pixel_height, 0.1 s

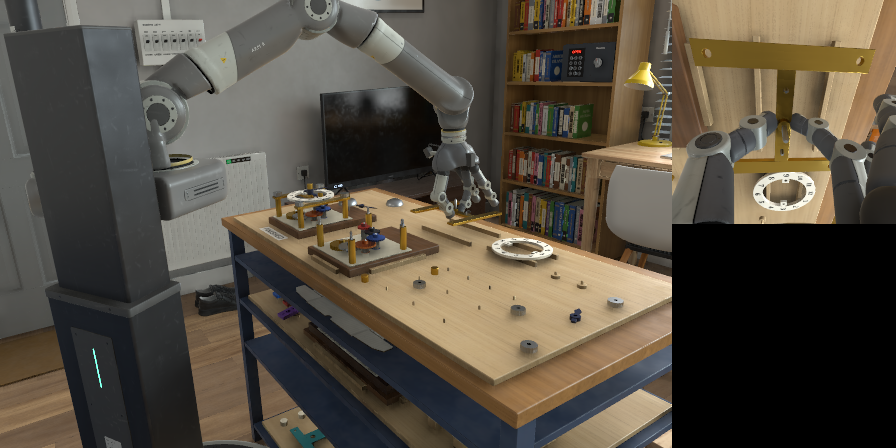R 288 380 1302, 5 100 3, 85 -6 52, 11, tips 0 -19 175, 30 104 172, 0 15 178, -30 107 171. Base. Camera 461, -1 30 95, 100 5 0

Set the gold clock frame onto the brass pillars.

R440198116500500500490t500528486i500494503m500456472r500499500 B500500500
